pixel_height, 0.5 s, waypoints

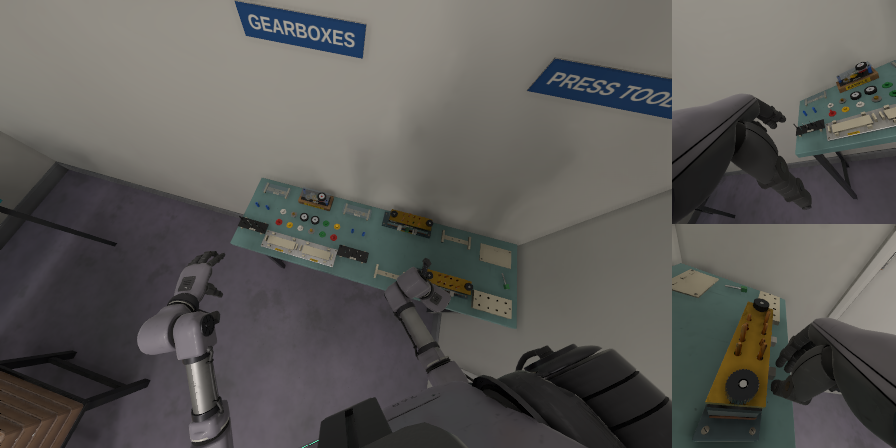R 365 888 71, 19 97 16, 82 -7 -57, 19, tips 15 30 124, 22 64 125, 5 64 125, -11 40 65, -27 38 59. L -354 701 108, 1 97 23, 10 23 -97, 96, tips 15 12 123, 26 -105 124, 5 -106 125, -16 -106 122, -40 -102 103. Base. Camera 933, 0 93 36, 100 0 0

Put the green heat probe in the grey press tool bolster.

R435293060500500500499t500500500i500500500m500500500r500500500l500500500 L218274230499499500500 B500500500
